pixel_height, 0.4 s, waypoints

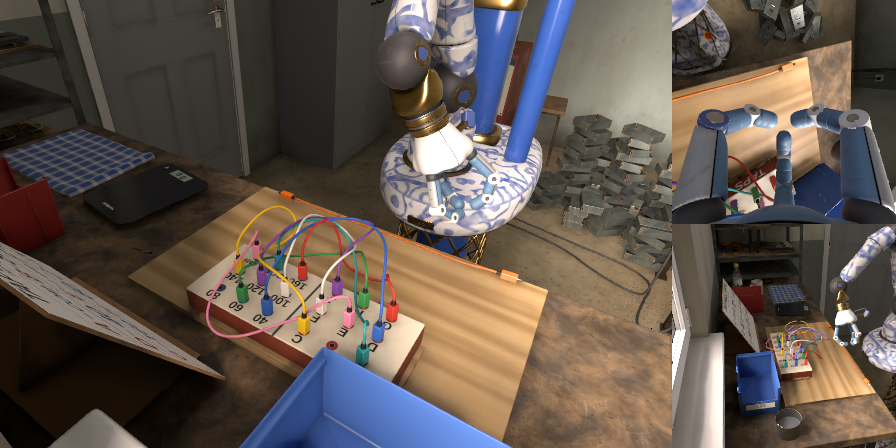R 217 372 572, 48 86 -15, 22 -29 -93, 18, tips 0 -17 133, 15 8 133, -15 8 133. Base. Camera 521, 2 58 82, 100 -3 0

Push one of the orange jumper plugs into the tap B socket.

R502240087501517487501t500500500i500500500m499500500 B500500500
